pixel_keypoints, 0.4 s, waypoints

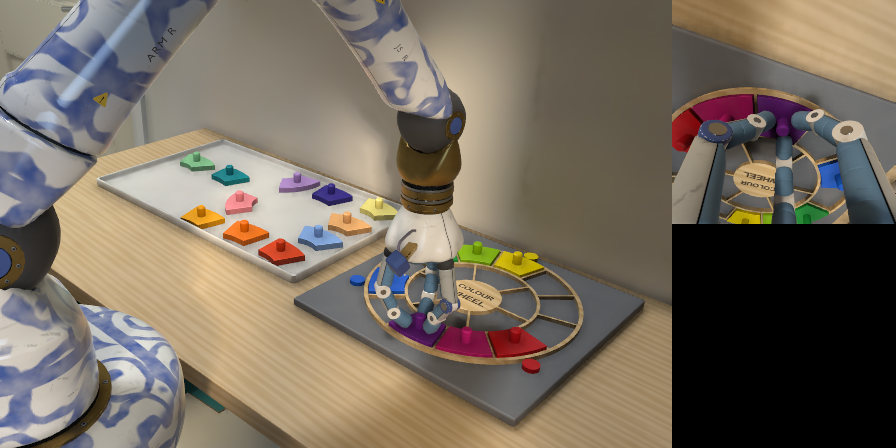R 104 112 914, 0 91 42, -57 -35 74, 20, tips 0 -19 147, 15 9 146, -15 9 146. Base. Camera 543, 3 -90 -44

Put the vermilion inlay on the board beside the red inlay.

R585472492592617491569595495t500499500i501501500m499501500 B500500500
